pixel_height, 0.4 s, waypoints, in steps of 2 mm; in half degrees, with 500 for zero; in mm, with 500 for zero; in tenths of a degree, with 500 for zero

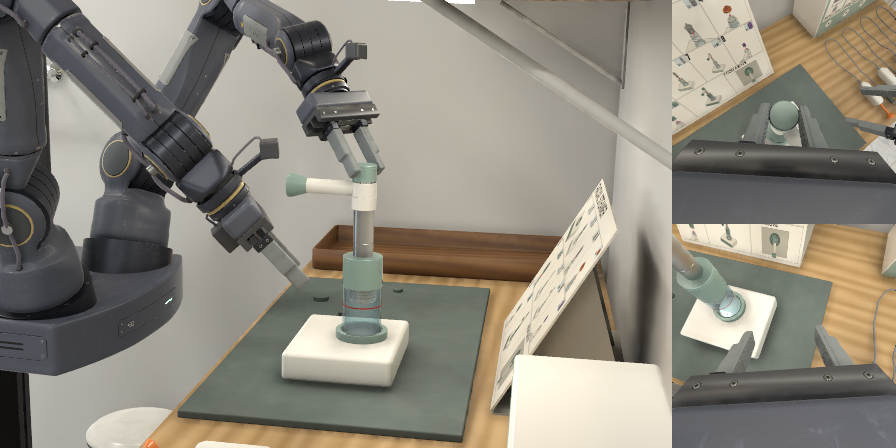R -52 345 1340, 66 74 12, 18 0 -98, 74. L 44 229 1493, 41 75 -52, -78 0 -62, 35. Base. Camera 1343, 0 21 98, 100 -1 0

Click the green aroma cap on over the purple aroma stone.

R292269499 L363172552500500500490 B500500500
